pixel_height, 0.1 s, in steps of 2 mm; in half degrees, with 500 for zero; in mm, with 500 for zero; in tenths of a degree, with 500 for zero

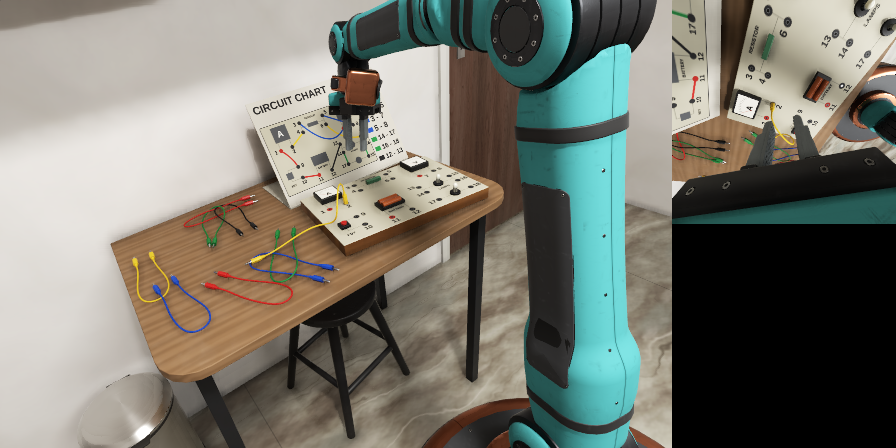R -5 362 927, -8 98 -16, 89 0 -45, 26. Base. Camera 1298, -8 52 85, 99 15 0

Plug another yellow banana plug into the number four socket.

R340154465498541502505 B500500500
